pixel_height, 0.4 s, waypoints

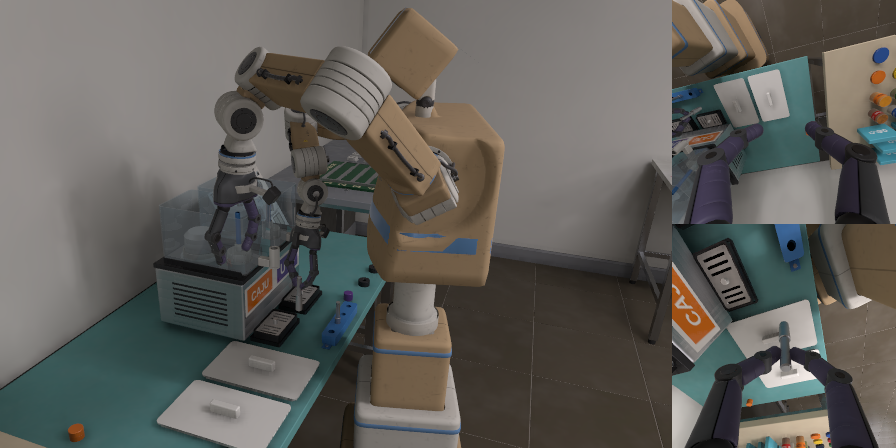R -75 643 1213, -12 98 -16, 77 -1 -64, 6, tips 0 -10 146, 0 13 146. L -166 394 859, -8 100 4, -50 0 -86, 48, tips 0 33 146, 0 -32 146. Base. Camera 868, 1 37 93, 100 -3 0

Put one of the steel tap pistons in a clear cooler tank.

R281244317499556500494t500512495i500482492 L233249474500500500501t500500499i500500500
